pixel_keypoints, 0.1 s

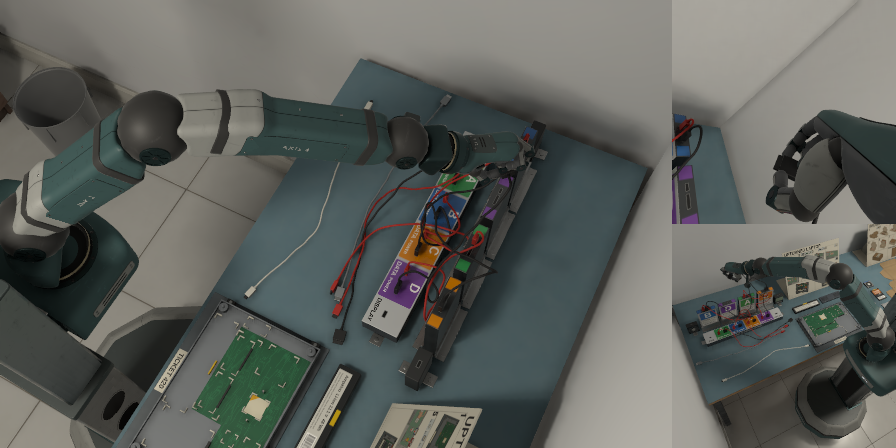R 286 -84 1274, 43 43 80, 89 -36 -28, 8, tips 16 30 107, 18 63 108, 6 44 64. Base. Camera 1431, -7 -44 -89

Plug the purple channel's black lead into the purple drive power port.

R657376511667425514678420516t500506497i501492497m500500501 B500500500
